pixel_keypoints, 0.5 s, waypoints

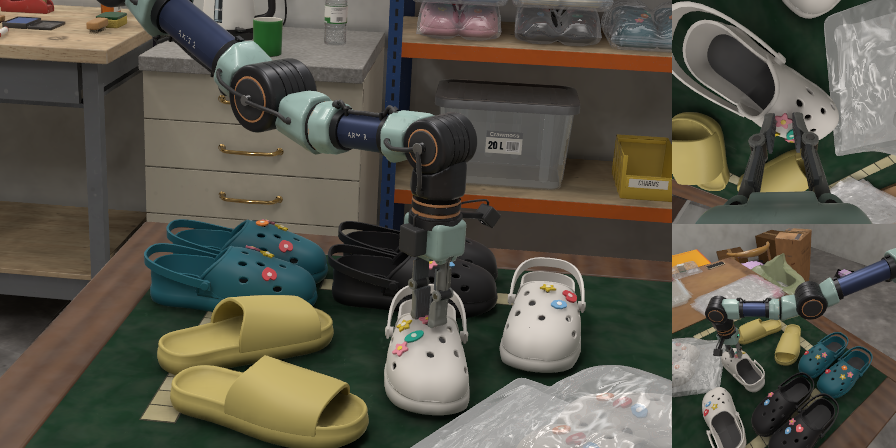R 125 116 1497, -3 94 34, 60 29 -75, 22. Camera 705, 3 -94 -33

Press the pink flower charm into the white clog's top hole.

R596502501577618504606639496
